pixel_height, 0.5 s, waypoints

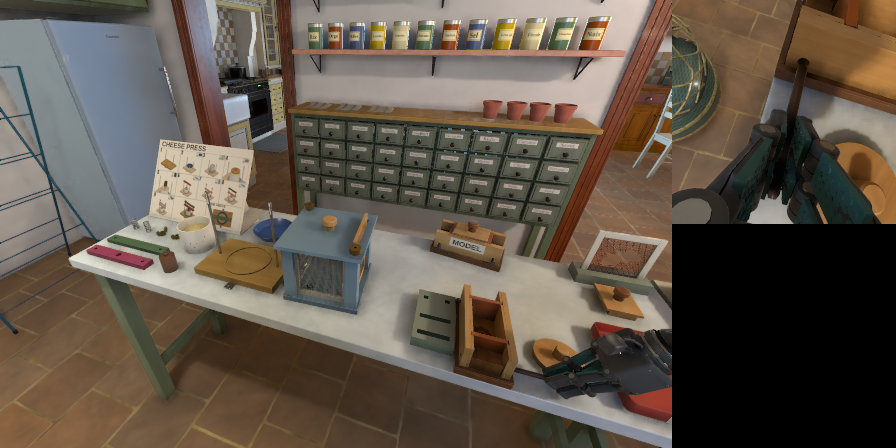R 425 546 343, -55 81 20, 34 -1 94, 8. Base. Camera 581, 0 51 86, 100 0 0

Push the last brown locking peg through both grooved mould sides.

R553378034500500500492 B500500500
